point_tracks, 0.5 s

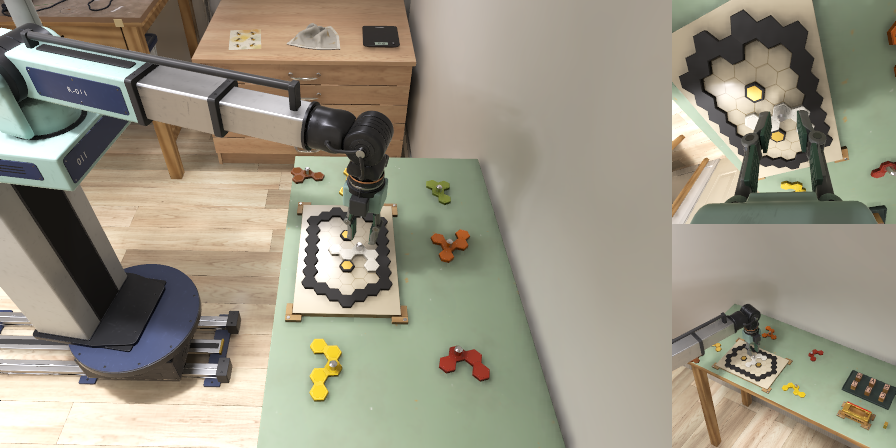R 53 18 938, 0 70 71, 94 25 -23, 32. Base. Camera 1606, 0 -70 -72
0: (364.6, 186.8, 0.852)
1: (349.3, 228.9, 0.944)
2: (374.1, 235.4, 0.932)
base: (0.000, 0.000, 0.000)

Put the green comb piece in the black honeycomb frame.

0: (410.2, 151.3, 0.904)
1: (393.7, 201.7, 0.981)
2: (413.0, 192.6, 1.000)
